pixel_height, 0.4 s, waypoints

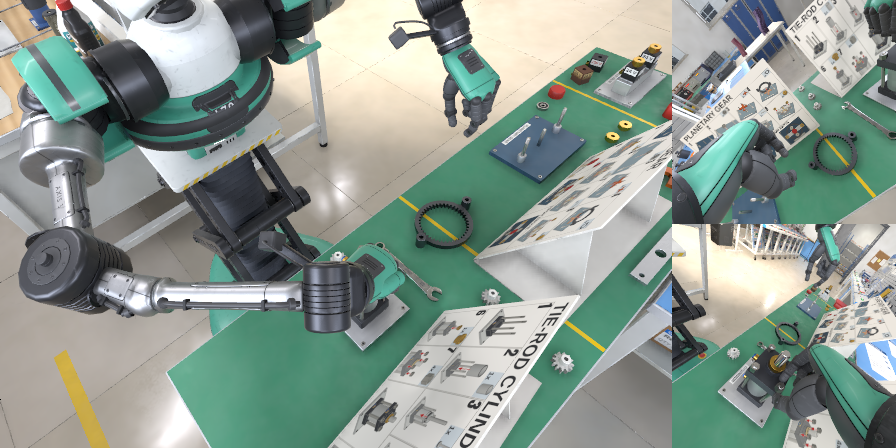R -8 579 309, -12 99 10, 63 0 77, 9, tips 14 30 125, 15 64 125, 7 43 71, -10 39 65, -21 39 59. L 193 520 607, 1 100 -1, -58 1 81, 11, tips 15 -28 124, 15 -65 125, 6 -43 74, -10 -40 66, -22 -39 59. Base. Camera 733, -6 80 60, 100 8 0

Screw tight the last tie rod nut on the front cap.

R359287152500498500494t500506500i500496500m500500503r500501501l500500501 L460125212t500500500i500500500m500500499r500500500l500500500 B500500500
